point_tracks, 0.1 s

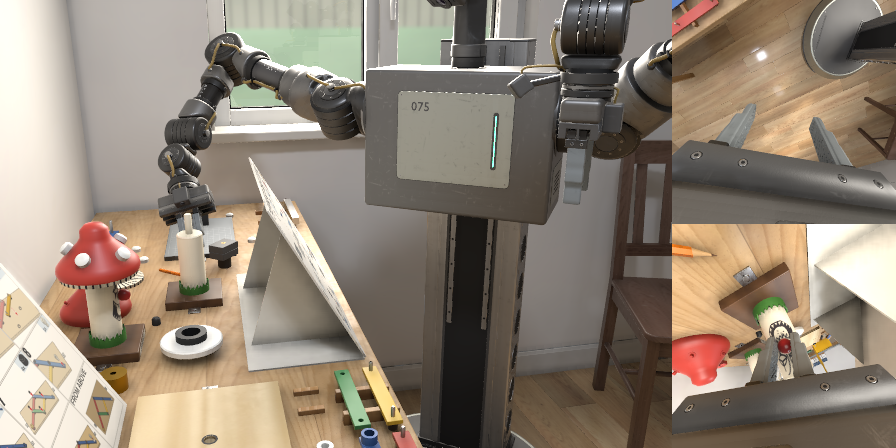R -294 39 1282, 26 83 -50, 96 -29 2, 18. L 322 -49 832, 1 95 30, 46 -27 85, 72. Camera 518, -1 -95 -30
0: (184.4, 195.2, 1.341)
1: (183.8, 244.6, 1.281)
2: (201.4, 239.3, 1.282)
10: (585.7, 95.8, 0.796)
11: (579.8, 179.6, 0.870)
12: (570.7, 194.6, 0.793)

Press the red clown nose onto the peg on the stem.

0: (184.0, 196.3, 1.337)
1: (187.9, 244.7, 1.277)
2: (197.3, 241.8, 1.278)
10: (585.7, 96.1, 0.795)
11: (579.8, 179.9, 0.870)
12: (570.7, 194.9, 0.792)
